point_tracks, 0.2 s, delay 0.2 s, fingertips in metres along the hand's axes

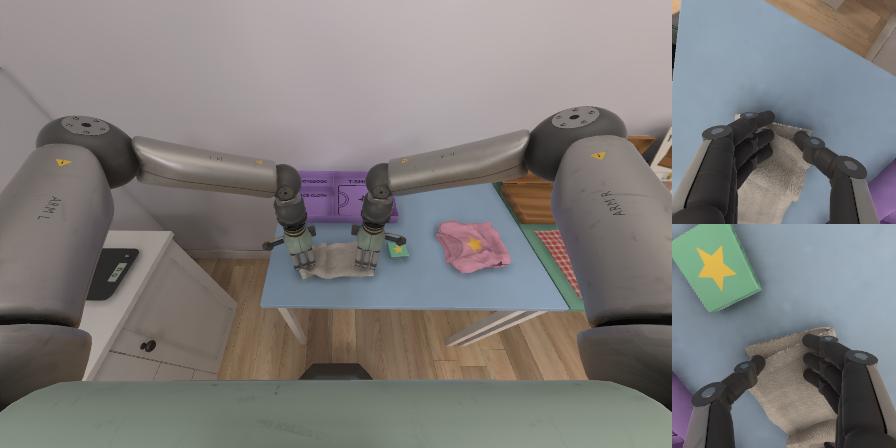R 101 100 726, 0 63 77, -24 75 -61, 43, tips 0 -31 145, 23 29 147, 0 30 147, -23 30 147. L -109 107 720, 1 63 77, -34 -72 60, 21, tips 0 20 145, 23 -19 147, 0 -19 147, -23 -20 146. Base. Head 0 52. Camera 1440, 0 -62 -79
0: (370.8, 231.6, 0.633)
1: (367.6, 246.0, 0.746)
2: (364.5, 262.3, 0.707)
3 thumb: (0.000, -0.031, 0.145)
4 index: (0.023, 0.029, 0.147)
5 middle: (0.000, 0.030, 0.147)
6 ring: (-0.023, 0.030, 0.147)
10: (295.7, 234.0, 0.627)
11: (299.5, 251.1, 0.732)
12: (302.8, 261.5, 0.707)
13 thumb: (0.000, 0.020, 0.145)
14 index: (0.023, -0.019, 0.147)
15 middle: (0.000, -0.019, 0.147)
16 ring: (-0.023, -0.020, 0.146)
base: (0.000, 0.000, 0.000)
head: (-0.001, 0.901)

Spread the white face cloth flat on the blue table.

0: (370.3, 233.9, 0.640)
1: (367.2, 247.8, 0.753)
2: (364.2, 264.0, 0.714)
4 index: (0.023, 0.030, 0.147)
10: (296.2, 235.8, 0.633)
11: (299.8, 252.5, 0.739)
12: (303.1, 262.9, 0.714)
16 ring: (-0.023, -0.019, 0.146)
